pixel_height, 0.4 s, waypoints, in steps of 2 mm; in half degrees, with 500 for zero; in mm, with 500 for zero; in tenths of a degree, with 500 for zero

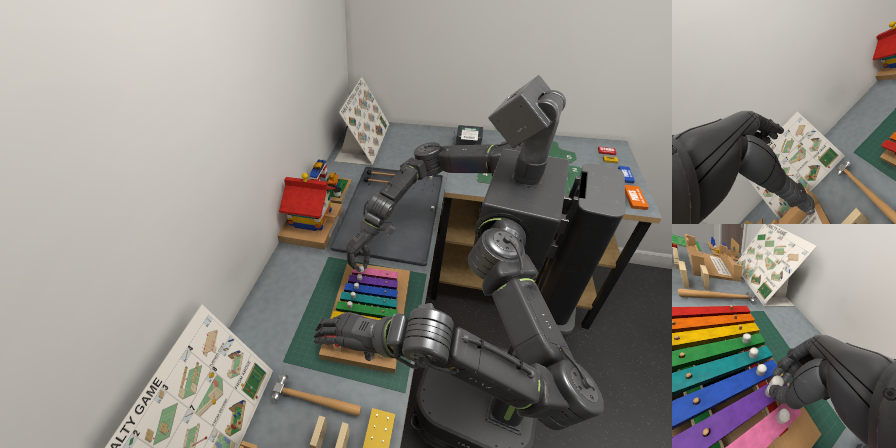R 16 940 871, 10 96 -28, -95 1 -33, 9, tips 14 27 104, 20 49 105, 5 48 105, -8 36 47, -18 35 43. L -26 666 425, -31 94 16, 83 35 -43, 81, tips 13 10 103, 18 -89 104, 3 -90 105, -11 -90 102, -24 -88 86. Base. Camera 1845, -4 66 75, 100 7 0

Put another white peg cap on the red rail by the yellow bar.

R347298449500505501491t501509497i499495498m500497499r500500500l500500500 L345341590500500500500 B500500500
